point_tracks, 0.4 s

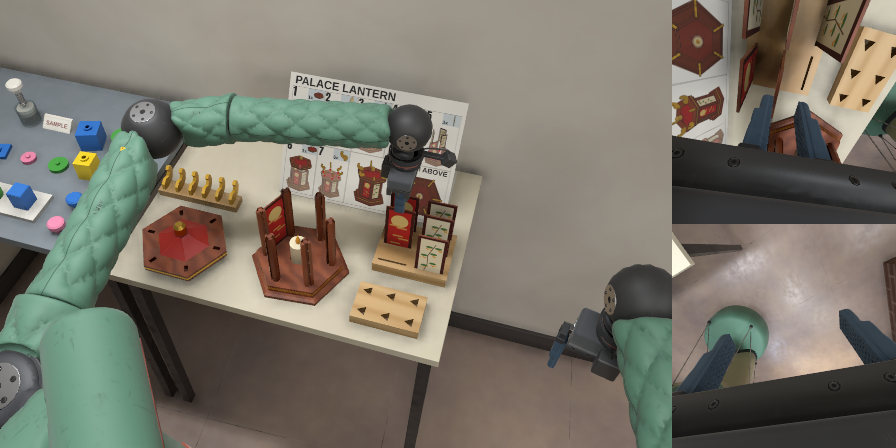R 379 224 964, 2 63 77, 87 38 -33, 110. L 139 -47 1390, 1 63 77, -30 74 -60, 24. Base. Camera 1236, -2 -63 -78
0: (619.4, 335.0, 0.871)
1: (550.1, 356.2, 0.985)
2: (638.2, 396.4, 0.943)
10: (404.5, 160.6, 1.297)
11: (398.0, 208.2, 1.376)
12: (403.0, 193.3, 1.403)
base: (0.000, 0.000, 0.000)

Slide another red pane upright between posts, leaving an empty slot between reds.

0: (619.6, 335.1, 0.871)
1: (550.3, 356.2, 0.985)
2: (638.4, 396.4, 0.943)
10: (402.7, 174.9, 1.336)
11: (396.8, 220.3, 1.416)
12: (401.6, 205.4, 1.442)
